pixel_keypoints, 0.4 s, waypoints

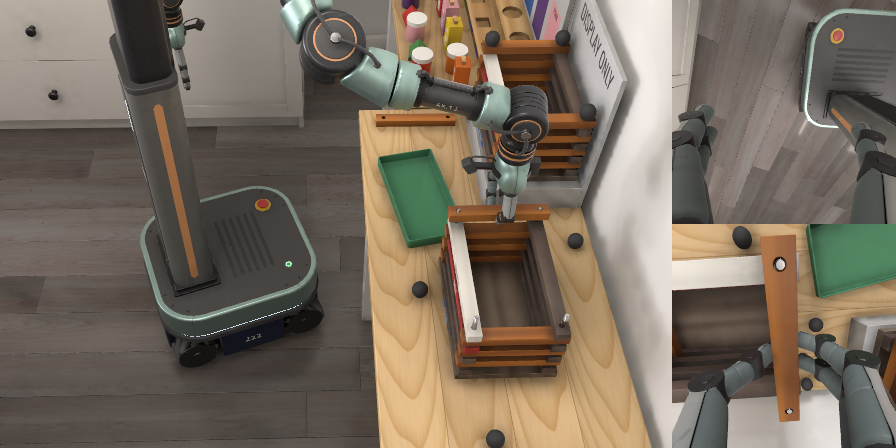R 292 -24 1415, -1 62 79, -2 -79 62, 17, tips 0 -16 145, 12 18 147, -12 18 146. L -418 -420 2120, -1 64 77, 36 72 -59, 126, tips 0 75 145, 12 -74 147, -12 -74 147. Base. Camera 2044, 1 -64 -77

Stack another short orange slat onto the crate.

R672420508661494511659479505t500527486i500476489m500476489 L337210500 B500500500
